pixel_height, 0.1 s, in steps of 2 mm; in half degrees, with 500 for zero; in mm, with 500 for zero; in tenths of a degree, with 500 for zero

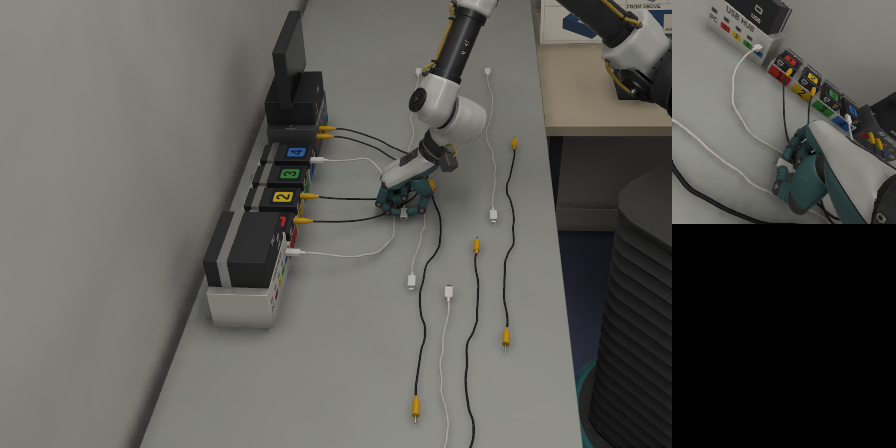R 48 964 1243, -1 100 -5, -99 0 13, 3, tips 18 34 106, 18 58 108, 6 45 63, -10 42 56, -22 42 51. Base. Camera 1815, -5 62 79, 100 8 0

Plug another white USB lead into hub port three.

R402215426500500500497t500506497i502493496m500499501r500500500l500500500 B500500500
